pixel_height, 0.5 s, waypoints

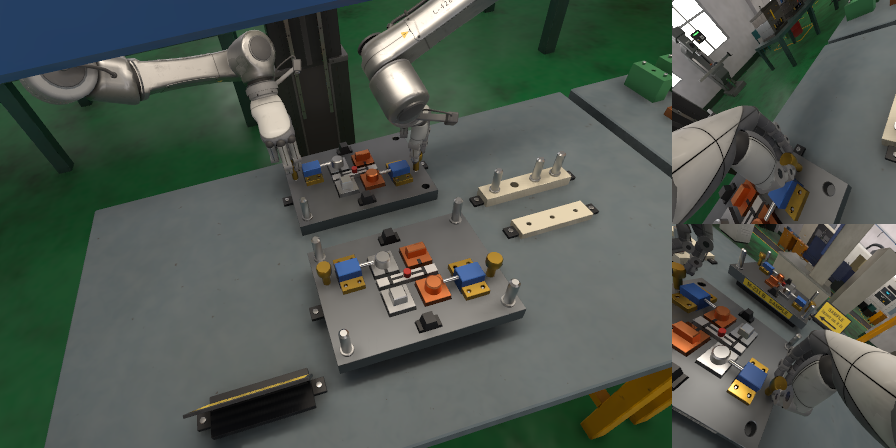R -165 562 700, 0 100 1, 27 1 -96, 16, tips 16 33 134, 26 66 135, 6 64 134, -11 47 60. L 111 561 696, 0 100 0, -29 0 -96, 15, tips 16 -35 133, 25 -66 135, 6 -66 135, -11 -46 60. Base. Camera 643, -8 74 67, 99 11 0

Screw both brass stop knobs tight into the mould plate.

R290161080499552501485t500518494i498491497m500494497r500500500 L415151082500552500485t501475490i499511496m500512495r500501501 B500500500
